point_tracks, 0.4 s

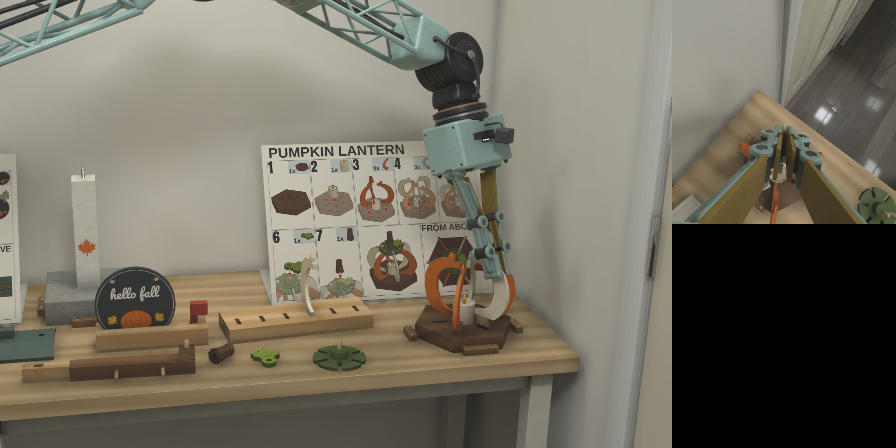R 261 66 1700, 23 97 3, -74 19 -65, 5. Camera 728, 2 -95 -31
0: (477.5, 192.0, 1.696)
1: (498.8, 261.6, 1.708)
2: (489.1, 264.9, 1.692)

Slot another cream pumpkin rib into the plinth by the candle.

0: (476.7, 198.7, 1.699)
1: (497.0, 268.4, 1.709)
2: (489.2, 271.1, 1.696)
